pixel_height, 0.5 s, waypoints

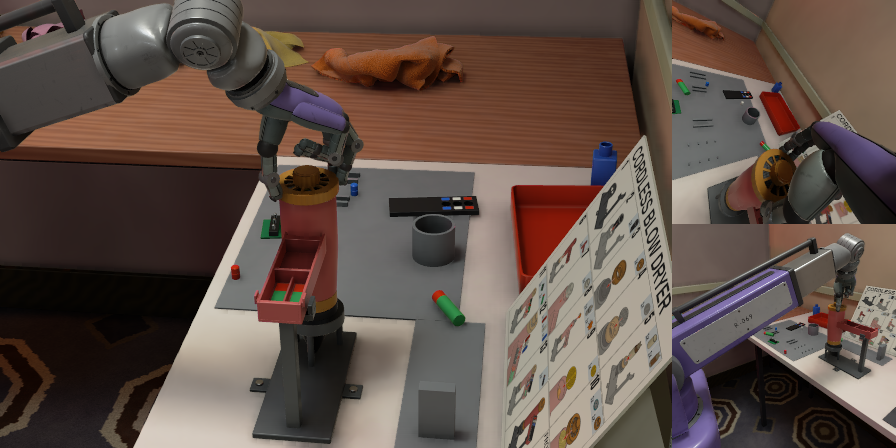R -51 559 1098, -1 100 -1, 87 1 49, 61, tips 14 8 123, 24 85 123, 6 84 123, -8 29 67, -17 30 58. Base. Camera 795, -2 49 87, 100 4 0

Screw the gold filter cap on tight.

R308178235500618499485t505545486i498472497m500476494r500500497l500501500 B500500500
